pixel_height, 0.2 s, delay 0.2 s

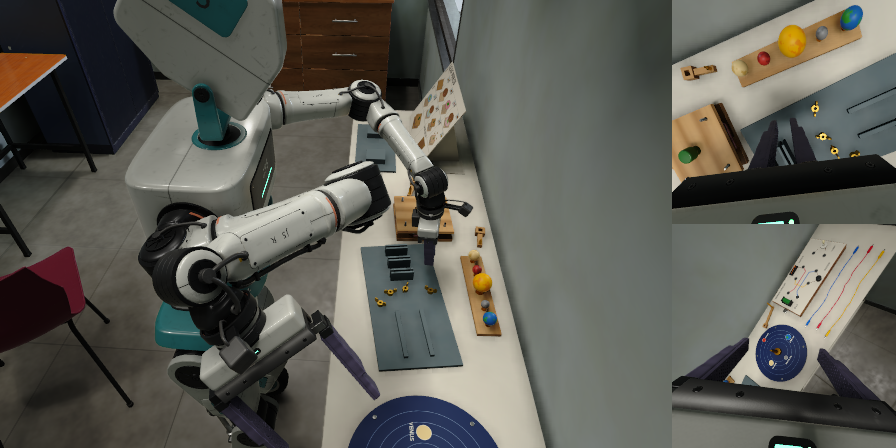R -17 583 283, 54 82 -20, -82 45 -36, 128. L 247 909 887, 12 99 5, -25 8 -96, 23. Base. Camera 986, 0 67 75, 100 1 0

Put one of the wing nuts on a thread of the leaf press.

R324417403500500500500 L432277059495522514500
